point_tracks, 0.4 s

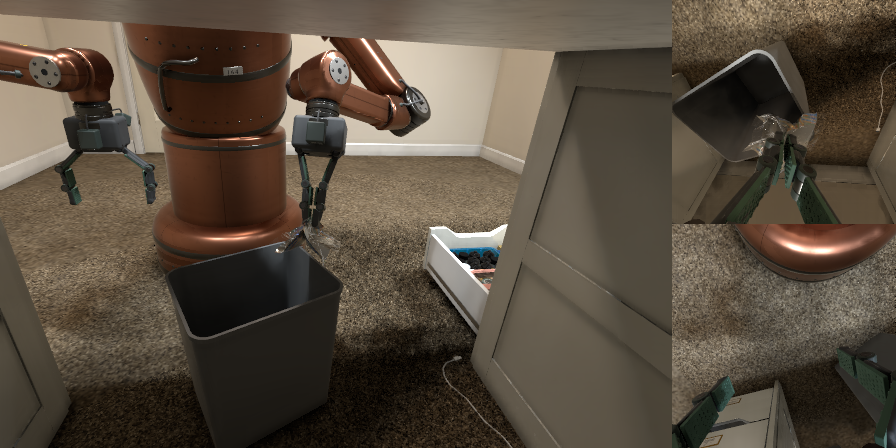R -486 -47 762, -5 91 42, 98 -3 18, 138. L -45 -14 651, -10 99 -1, 99 10 -12, 4. Camera 660, 5 -91 -41
0: (101.2, 147.1, 0.712)
1: (73.6, 202.2, 0.748)
2: (152.5, 201.1, 0.776)
10: (317.4, 151.9, 0.651)
11: (316.9, 216.1, 0.649)
12: (304.6, 214.9, 0.652)

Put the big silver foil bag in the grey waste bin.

0: (101.1, 147.1, 0.712)
1: (73.6, 202.3, 0.749)
2: (152.5, 201.1, 0.776)
10: (275.4, 181.0, 0.645)
11: (270.1, 245.7, 0.633)
12: (259.8, 244.2, 0.637)
